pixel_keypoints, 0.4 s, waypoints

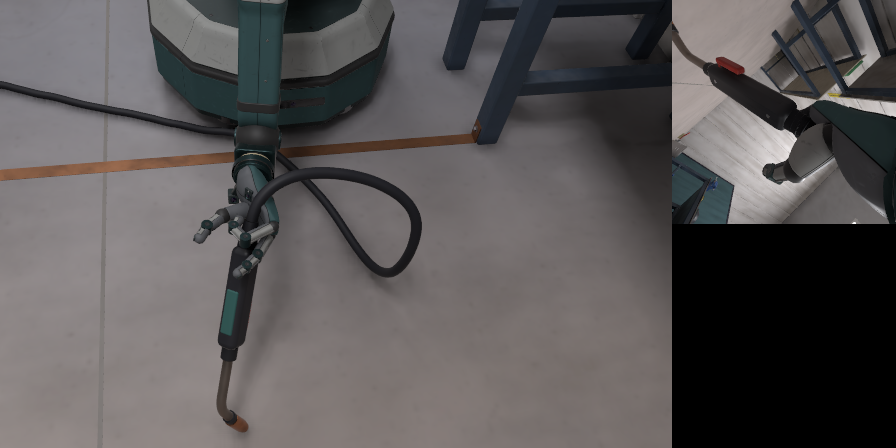R -163 33 894, -59 51 -62, 79 51 -33, 33, tips 16 15 125, 27 91 127, 5 37 67. Base. Camera 1102, 10 -57 -81

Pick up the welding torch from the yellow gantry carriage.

R439471499370521499396549501t500500500i495495500m501502496 B500500500
